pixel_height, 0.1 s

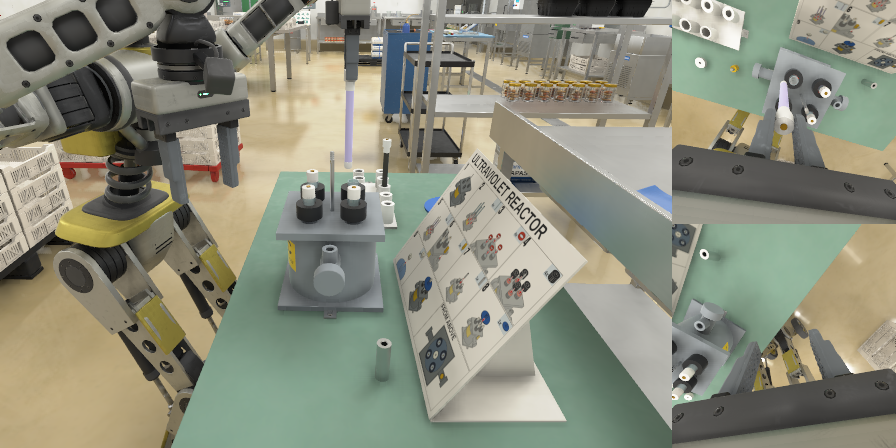R -152 192 480, 0 100 0, -67 0 -74, 58. L 27 112 820, 0 100 1, 7 1 -100, 21. Base. Camera 523, 0 45 89, 100 -1 0

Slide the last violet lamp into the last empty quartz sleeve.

R205182331 L355075407499501500479
